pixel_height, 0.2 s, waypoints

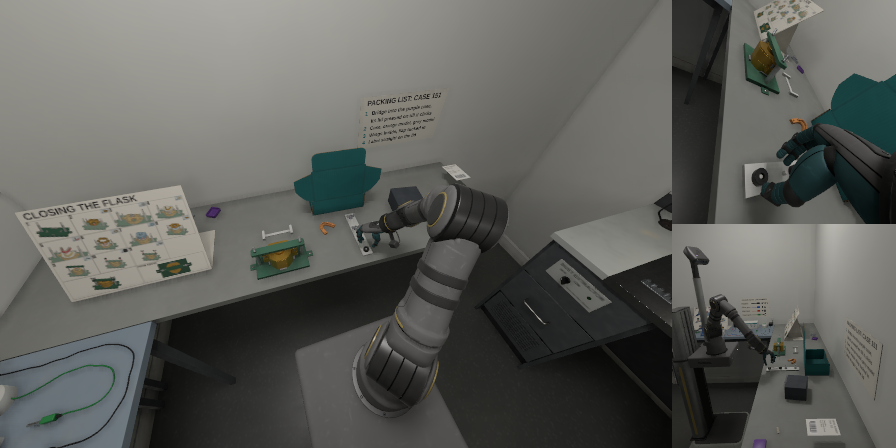R 115 650 494, 0 100 0, -88 0 48, 35, tips 13 16 105, 18 63 106, 3 63 105. Base. Camera 704, 0 74 67, 100 0 0

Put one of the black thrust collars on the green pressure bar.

R366245031500500500500t500500500i500501500m500501500
